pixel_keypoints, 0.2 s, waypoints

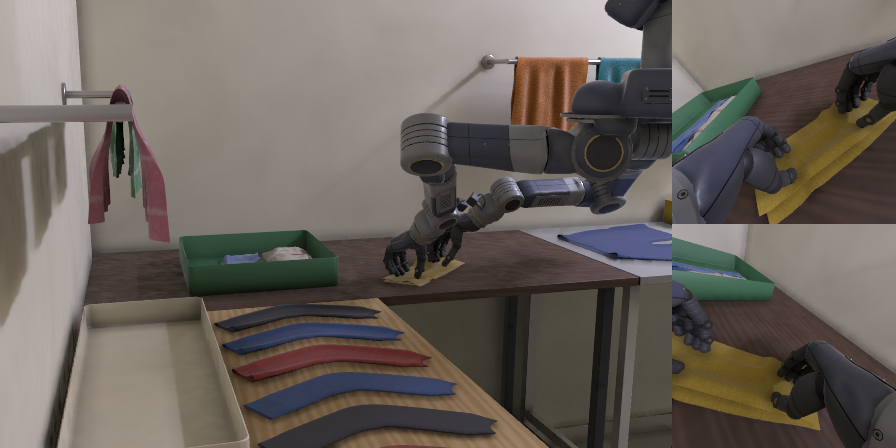R 262 90 1903, -31 95 7, -73 -28 63, 24, tips 15 28 124, 21 66 126, 4 67 125, -12 67 122, -28 68 110. L 180 111 1786, 10 87 49, 69 29 -67, 23, tips 15 -28 125, 21 -66 125, 4 -66 126, -12 -67 122, -27 -69 110. Base. Camera 468, 0 -98 -19

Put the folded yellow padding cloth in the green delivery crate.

R616486500609557499593547502t500497501i500499499m500500500r500500500l500499500 L571504500581574499566563502t499501500m500501499r500500500l500501500 B490512476
